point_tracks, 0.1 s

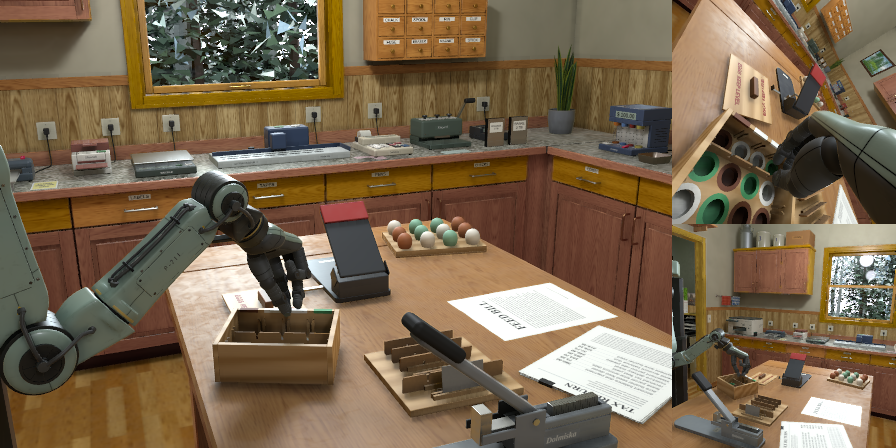R -87 142 1193, 32 93 18, 31 -28 91, 7, tips 19 43 149, 31 69 150, 8 69 150, -14 50 72. Base. Camera 574, -2 -96 -27
0: (264.3, 240.1, 1.172)
1: (283.9, 304.9, 1.180)
2: (289.6, 299.0, 1.205)
3: (0.019, 0.043, 0.149)
4: (0.031, 0.069, 0.150)
5: (0.008, 0.069, 0.150)
6: (-0.014, 0.050, 0.072)
base: (0.000, 0.000, 0.000)

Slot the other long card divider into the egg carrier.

0: (279.9, 237.4, 1.162)
1: (293.5, 304.5, 1.166)
2: (302.5, 299.1, 1.188)
3: (0.019, 0.042, 0.149)
6: (-0.014, 0.049, 0.078)
